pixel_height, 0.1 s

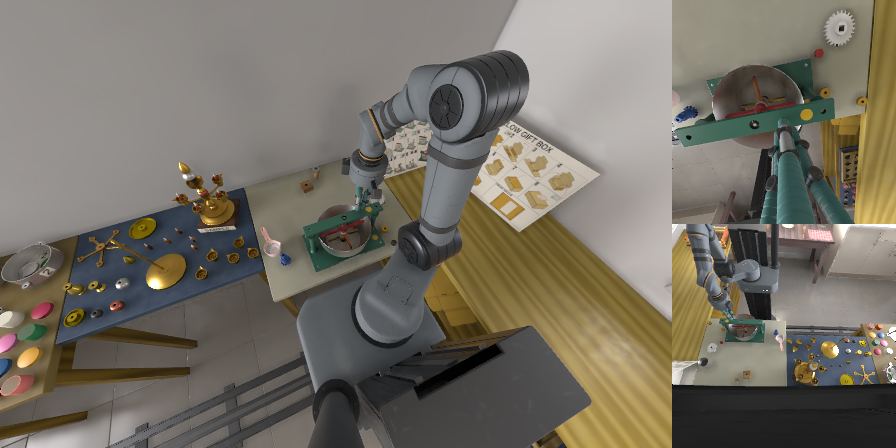R 79 602 452, -5 100 -1, 59 3 80, 7. Base. Head -22 58. Camera 822, 0 85 53, 100 0 0

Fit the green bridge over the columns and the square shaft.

R358205215500500500493 B500500500 E501499
